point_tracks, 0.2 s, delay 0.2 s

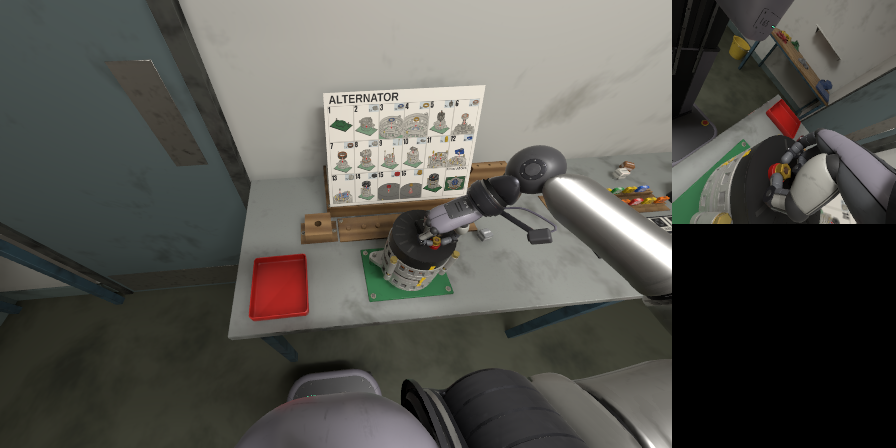R 199 40 490, 1 58 81, -100 7 -4, 7, tips 15 25 91, 15 52 92, 5 36 56, -8 34 51. Base. Head -6 54. Camera 616, 0 -58 -81
0: (457.0, 204.6, 0.392)
1: (440.0, 242.4, 0.490)
2: (426.9, 243.4, 0.489)
3: (0.015, 0.025, 0.091)
4: (0.015, 0.052, 0.092)
5: (0.005, 0.036, 0.056)
6: (-0.008, 0.034, 0.051)
base: (0.000, 0.000, 0.000)
head: (-0.098, 0.949)

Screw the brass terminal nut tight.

0: (456.3, 203.7, 0.393)
1: (436.0, 237.3, 0.497)
2: (429.0, 247.4, 0.483)
3: (0.014, 0.023, 0.091)
4: (0.015, 0.056, 0.092)
5: (0.005, 0.036, 0.060)
6: (-0.008, 0.034, 0.053)
